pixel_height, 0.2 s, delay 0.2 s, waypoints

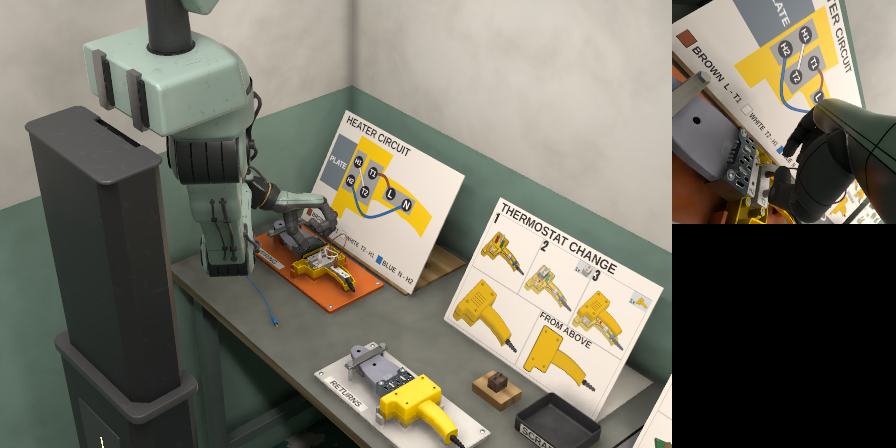R -40 1311 1922, 43 86 -27, 83 -26 50, 7, tips 22 38 129, 24 75 131, 8 53 90, -14 49 80. Camera 1396, 0 55 84, 100 1 0

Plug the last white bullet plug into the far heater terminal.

R322241084512511502501t500500500i500500500m500500500r500500500
